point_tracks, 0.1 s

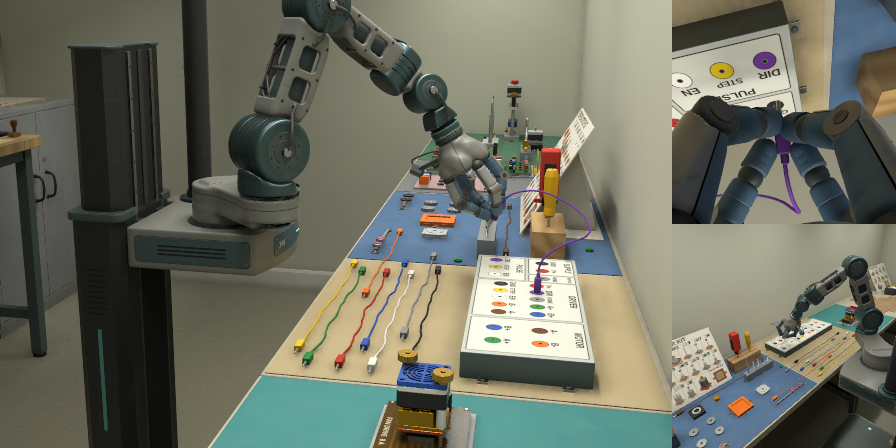R 305 -30 1686, 51 85 15, 81 -53 26, 15, tips 0 -14 157, 9 0 155, 0 20 156, -20 0 156. Base. Camera 525, 1 -97 -24
0: (459.7, 155.6, 1.668)
1: (482.8, 212.4, 1.682)
2: (496.2, 203.0, 1.691)
3: (0.000, -0.014, 0.157)
4: (0.009, 0.000, 0.155)
5: (0.000, 0.020, 0.156)
6: (-0.020, 0.000, 0.156)
base: (0.000, 0.000, 0.000)

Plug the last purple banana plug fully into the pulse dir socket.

0: (459.9, 165.3, 1.674)
1: (485.6, 221.2, 1.680)
2: (496.9, 212.5, 1.693)
3: (0.000, -0.012, 0.156)
4: (0.008, 0.000, 0.155)
5: (0.000, 0.019, 0.156)
6: (-0.019, 0.000, 0.155)
